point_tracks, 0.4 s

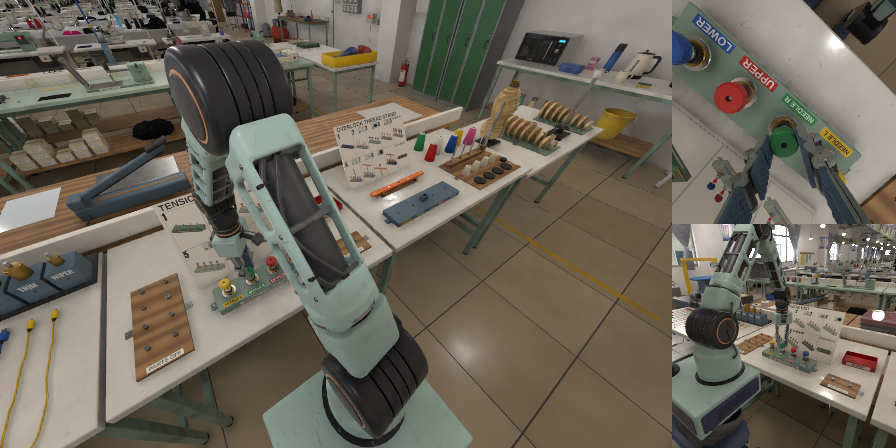R -275 140 736, 0 70 72, 1 72 -70, 31. Base. Camera 725, 0 -70 -71
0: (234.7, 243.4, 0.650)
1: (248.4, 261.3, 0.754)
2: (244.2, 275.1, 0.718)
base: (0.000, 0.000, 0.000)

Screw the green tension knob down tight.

0: (234.2, 243.1, 0.649)
1: (243.1, 259.9, 0.755)
2: (248.7, 275.6, 0.715)
